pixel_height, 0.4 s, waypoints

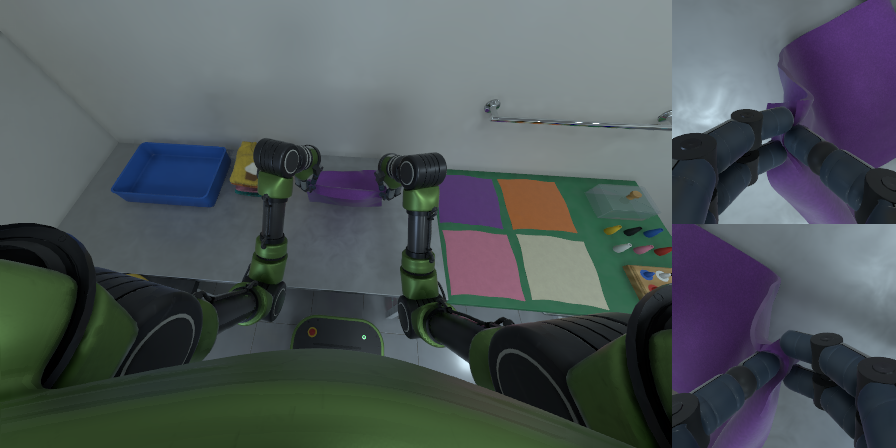R 150 592 431, 1 98 18, 49 15 -86, 0, tips 0 -11 146, 12 6 147, -12 6 146. L -77 579 449, 1 98 18, 63 -15 76, 0, tips 0 9 145, 12 -3 146, -12 -4 147. Base. Head 5 62. Camera 784, 0 88 47, 100 0 0

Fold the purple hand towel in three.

R381206154491498501499t500518491i500487494m500488495 L310199167491502501500t500483492i500512494m500513494 B500500500
